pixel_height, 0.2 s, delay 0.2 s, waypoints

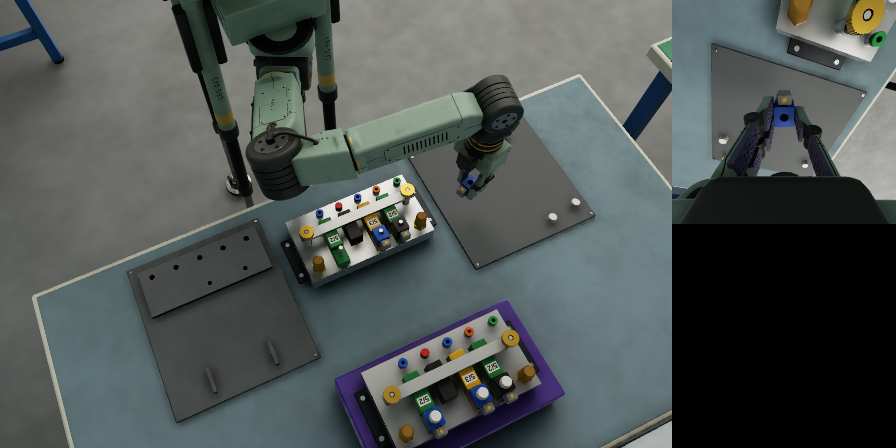R 239 1051 608, 1 100 0, -65 0 76, 25. Base. Camera 1149, -2 90 44, 100 2 0

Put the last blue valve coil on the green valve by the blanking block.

R422194138500442501475 B500500500
